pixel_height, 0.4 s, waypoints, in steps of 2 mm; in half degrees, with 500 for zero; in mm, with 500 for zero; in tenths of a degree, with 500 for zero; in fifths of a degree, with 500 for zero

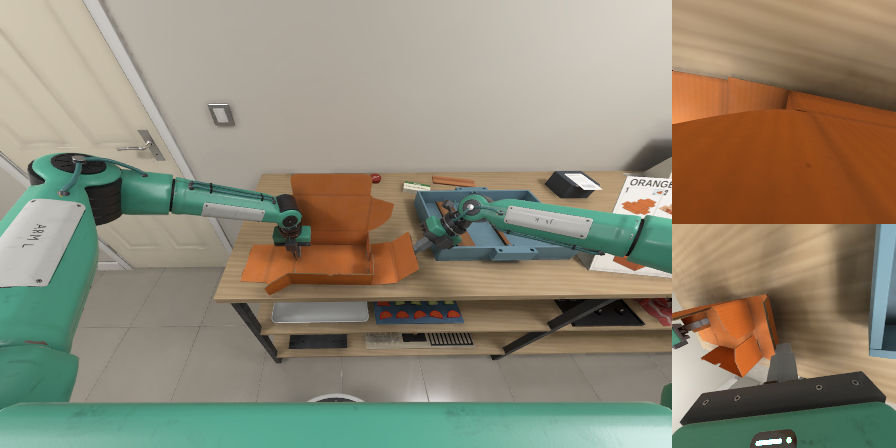R 247 559 431, -55 83 1, 83 55 -1, 0. L -134 618 462, 0 100 7, 100 0 1, 2. Base. Head 0 46. Camera 1495, 0 72 70, 100 0 0

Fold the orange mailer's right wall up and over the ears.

R415249467499499496501 L296254433500501500498
